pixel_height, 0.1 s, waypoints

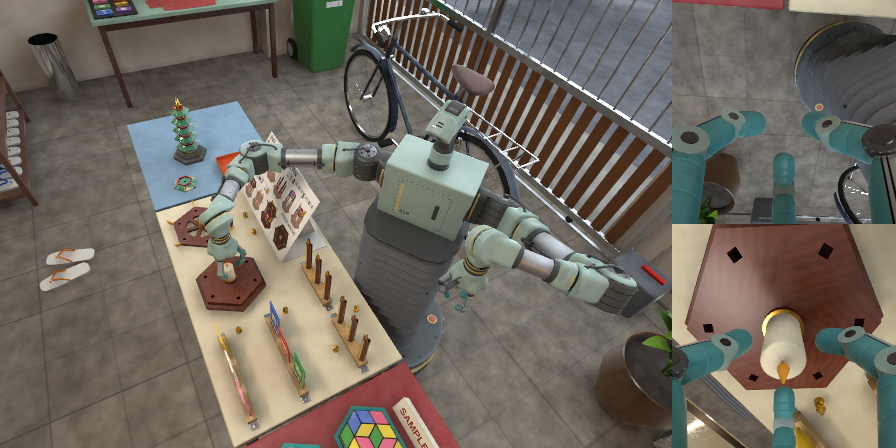R -283 1120 761, 0 100 0, 83 0 -56, 55, tips 0 -35 146, 31 18 146, -31 18 147. L 393 939 562, 0 100 0, -88 0 47, 33, tips 0 24 147, 21 -12 147, -21 -12 147. Base. Camera 1241, 5 76 65, 100 -7 0

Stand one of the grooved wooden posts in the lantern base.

R228254189500475501480t500511498i486493496m514492496 L456297301500500500499t500501500i500500500m500500500 B500500500
